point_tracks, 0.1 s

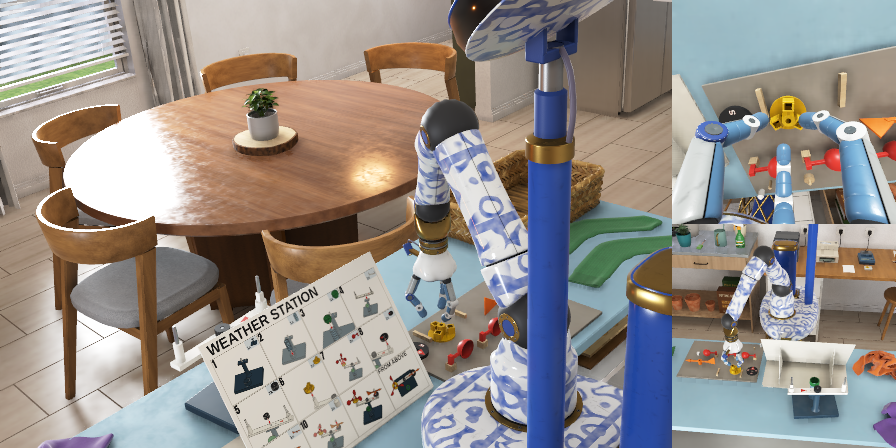R 217 185 1817, 9 90 43, 99 -11 1, 41, tips 0 -29 146, 24 14 146, -25 14 146. Base. Camera 1048, -10 -90 -43
0: (433.4, 259.8, 1.765)
1: (421.7, 310.4, 1.816)
2: (449.7, 307.3, 1.817)
3: (0.000, -0.029, 0.146)
4: (0.024, 0.014, 0.146)
5: (-0.025, 0.014, 0.146)
base: (0.000, 0.000, 0.000)

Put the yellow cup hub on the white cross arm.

0: (435.8, 262.1, 1.767)
1: (424.3, 312.6, 1.818)
2: (452.2, 309.4, 1.818)
5: (-0.024, 0.014, 0.146)
